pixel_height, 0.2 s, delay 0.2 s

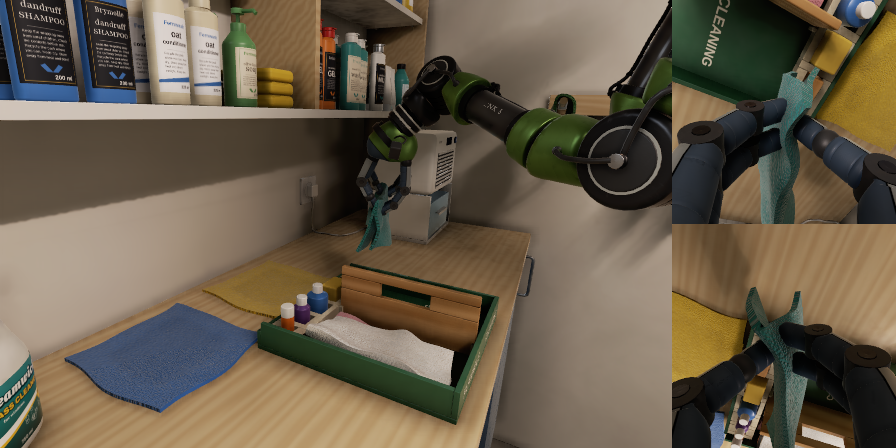R 119 171 903, -9 100 2, 99 10 -11, 3, tips 0 -13 144, 12 4 146, -12 10 145. L 93 171 740, -9 99 4, -98 -10 16, 1, tips 0 14 145, 12 -4 146, -12 -5 145. Base. Camera 386, 1 27 96, 100 -2 0

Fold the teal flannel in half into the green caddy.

R387188228500475494497t500511496i500490495m500496498 L406206228504473493499t500489495i500509496m500506497 B500500500
